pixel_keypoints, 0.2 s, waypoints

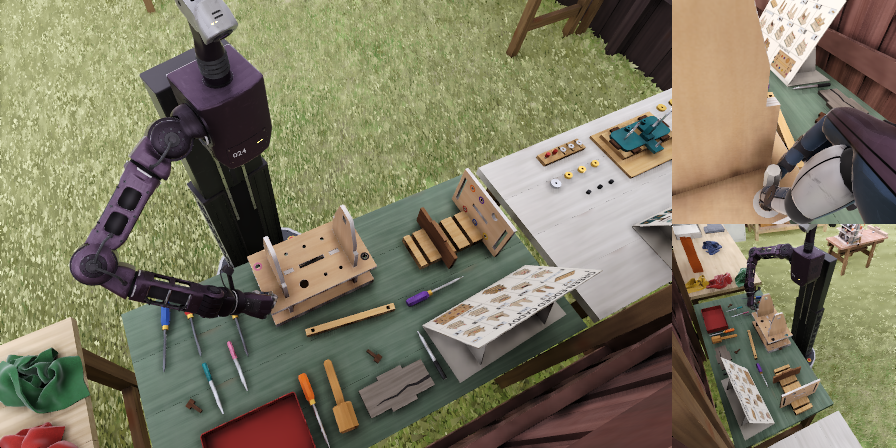R -183 202 1190, 17 0 99, 95 27 -16, 2, tips 14 28 104, 14 48 106, 5 38 52, -9 36 47, -18 35 43. Base. Camera 1300, 1 -50 -87

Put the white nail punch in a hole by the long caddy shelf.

R419617500431604499436607500t501512496i501489496m500500500r500499501l500500500 B500500500
